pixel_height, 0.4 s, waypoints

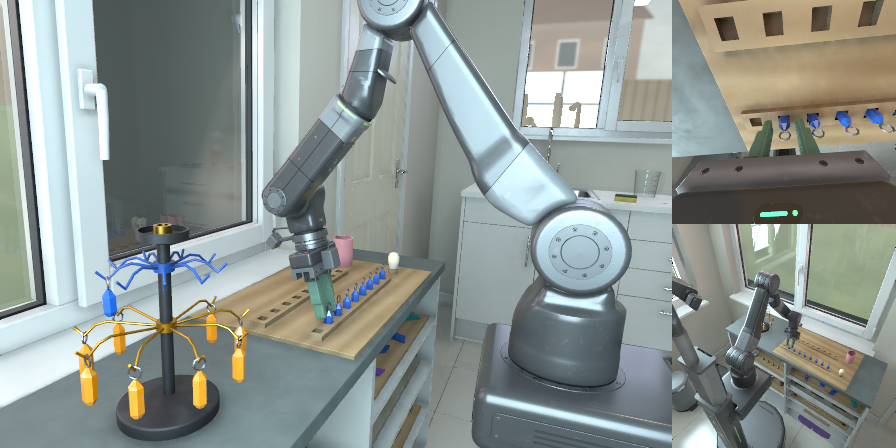R -9 334 847, 24 97 -11, 42 0 91, 32. Base. Camera 381, 1 19 98, 100 -3 0

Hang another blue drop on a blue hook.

R326313035500500501468 B500500500
